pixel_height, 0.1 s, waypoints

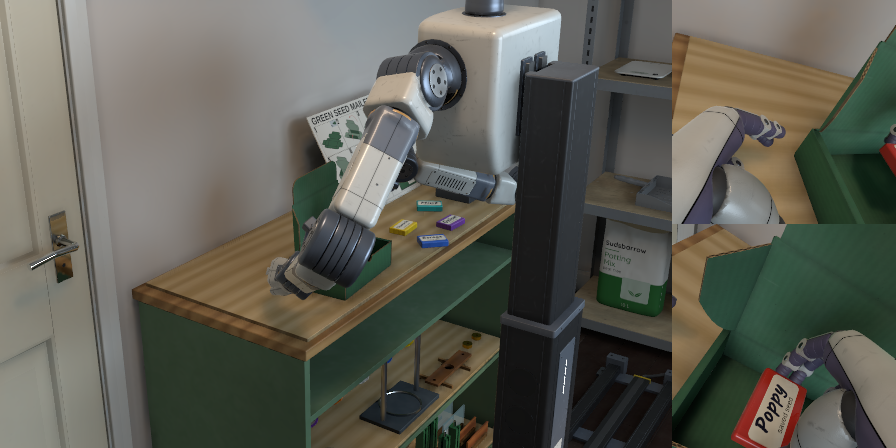R 19 790 1859, -11 98 -15, -85 -1 52, 65, tips 15 6 125, 24 86 126, 7 85 125, -10 43 56, -22 42 51. L -67 817 1725, 46 53 72, 86 -5 -51, 96, tips 15 12 123, 23 -106 124, 6 -107 125, -10 -40 66, -22 -39 60. Base. Camera 903, 0 38 93, 100 0 0

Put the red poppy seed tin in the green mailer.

R343238115499499500486t501523498i499488499m500488498r500499500l501499501 L304275086t500500500i500500500m500500500r500500501l500500500 B500500500
